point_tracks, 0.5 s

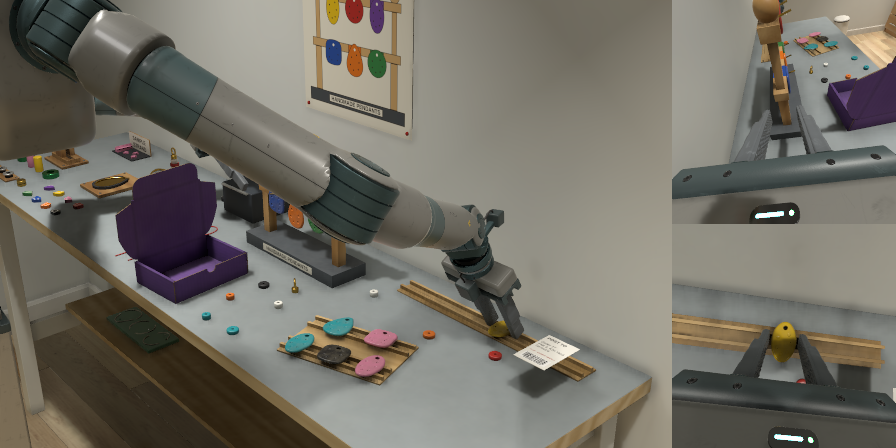R 299 178 1592, 40 66 64, 64 30 -71, 48. L -186 -96 1989, 57 71 -41, -76 27 -59, 42. Base. Camera 826, -2 -92 -40
0: (482.9, 281.0, 1.516)
1: (488.2, 315.5, 1.616)
2: (517.6, 330.0, 1.568)
10: (224.0, 143.7, 2.039)
11: (240.2, 183.4, 1.971)
12: (263.0, 176.7, 2.007)
base: (0.000, 0.000, 0.000)

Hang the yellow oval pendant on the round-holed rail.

0: (483.0, 279.7, 1.514)
1: (491.3, 315.7, 1.610)
2: (514.8, 327.3, 1.571)
10: (224.0, 143.7, 2.039)
11: (240.2, 183.4, 1.971)
12: (263.1, 176.8, 2.007)
